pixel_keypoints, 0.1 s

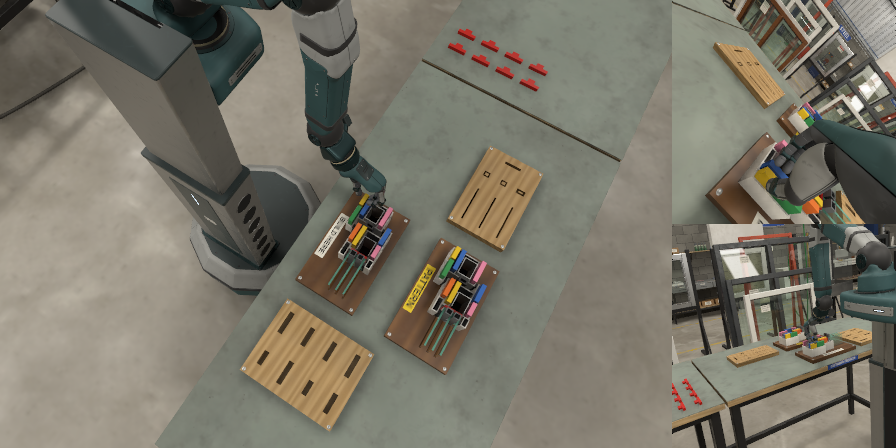R 72 -70 1091, -6 42 91, 88 46 -15, 19, tips 16 30 124, 21 63 125, 4 63 125. Base. Camera 1960, 2 -33 -94

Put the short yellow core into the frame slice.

R535411481524446482536455483t499501500i500500500m500500500
